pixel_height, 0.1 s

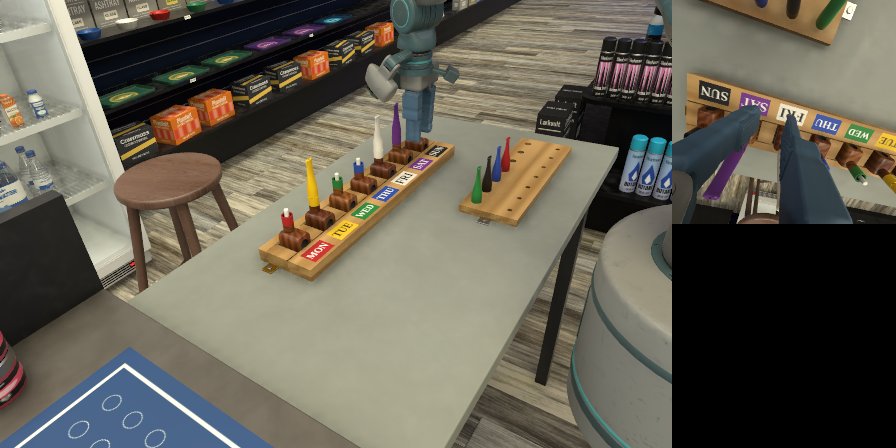R 133 433 985, -1 100 -1, -60 -1 -80, 31. Base. Camera 559, -4 55 84, 100 8 0

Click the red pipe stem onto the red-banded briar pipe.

R438127136500500499500 B500500500
